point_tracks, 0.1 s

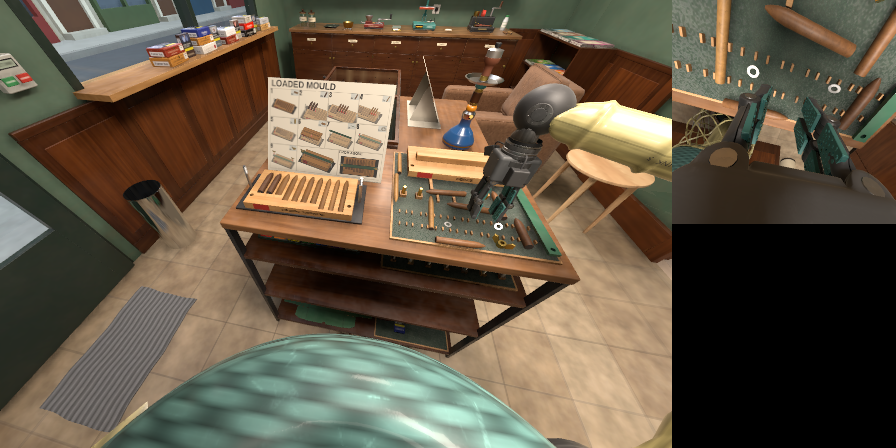R 381 -38 571, -3 76 65, 98 15 -12, 42. Camera 492, 0 -67 -74
0: (509.8, 164.5, 0.493)
1: (471.5, 206.5, 0.575)
2: (497.3, 209.9, 0.567)

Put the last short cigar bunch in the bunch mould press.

0: (540.2, 167.7, 0.490)
1: (497.8, 209.7, 0.572)
2: (524.2, 212.9, 0.564)
